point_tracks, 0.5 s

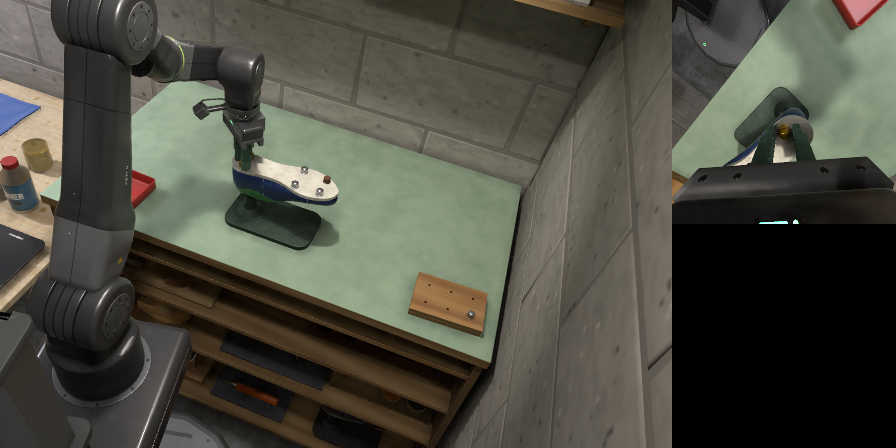R -207 -142 1218, -12 70 71, -49 -66 57, 24. Base. Camera 962, 13 -70 -71
0: (241.8, 113.4, 1.133)
1: (245.6, 164.8, 1.205)
2: (237.7, 153.0, 1.230)
base: (0.000, 0.000, 0.000)

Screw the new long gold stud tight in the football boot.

0: (242.0, 113.2, 1.133)
1: (251.7, 159.4, 1.220)
2: (231.6, 157.8, 1.215)
